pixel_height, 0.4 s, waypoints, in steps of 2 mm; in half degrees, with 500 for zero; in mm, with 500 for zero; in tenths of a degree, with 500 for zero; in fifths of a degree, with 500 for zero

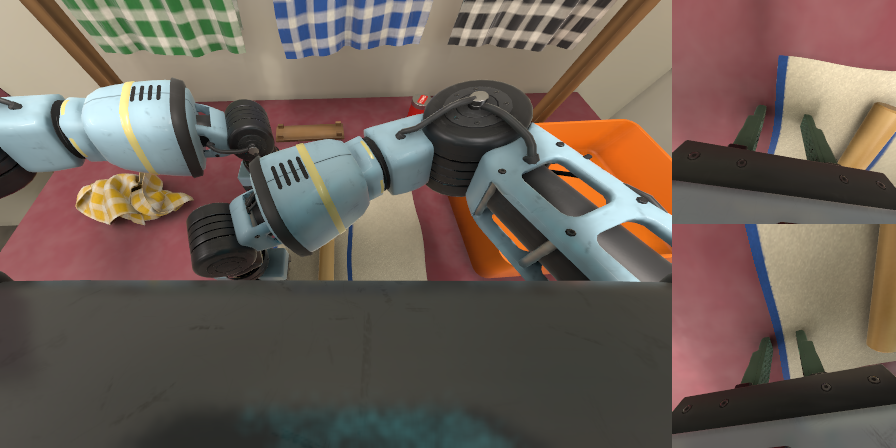R -133 462 106, 3 100 0, 100 -3 1, 31. L -130 462 297, 4 100 0, 100 -4 0, 46. Base. Head 0 63. Camera 1275, 0 89 45, 100 0 0

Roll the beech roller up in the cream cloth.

R275279405500500499486 L286201405500500499470 B500500500
